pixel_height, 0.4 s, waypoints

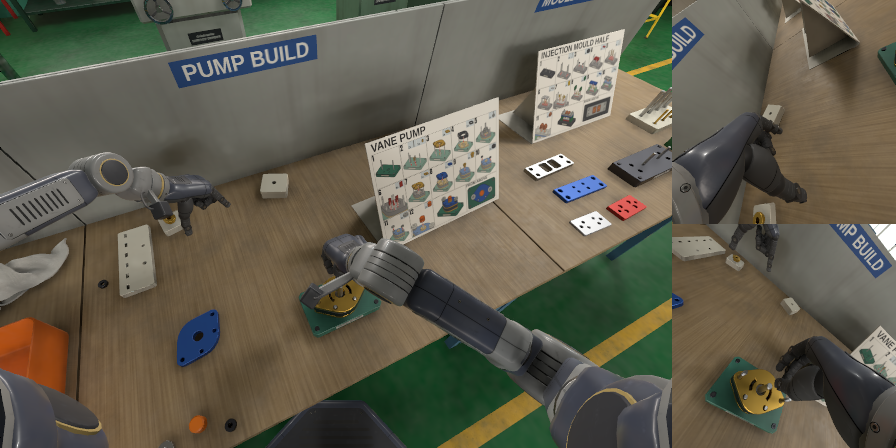R 5 551 281, -2 100 1, -43 -2 90, 2, tips 15 42 125, 24 66 126, 6 52 126, -10 40 66, -21 39 60. L -299 551 435, 0 100 0, -64 0 -77, 64, tips 15 8 124, 15 -100 125, 6 -43 74, -10 -40 66, -21 -39 59. Base. Head 0 53. Camera 705, 0 80 60, 100 0 0

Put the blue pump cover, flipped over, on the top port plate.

R325274170500492500552t500468500i500518500m500532500r500500500l500500500 L207215154500500500499t500499500i500500500m500500500r500500500l500500500
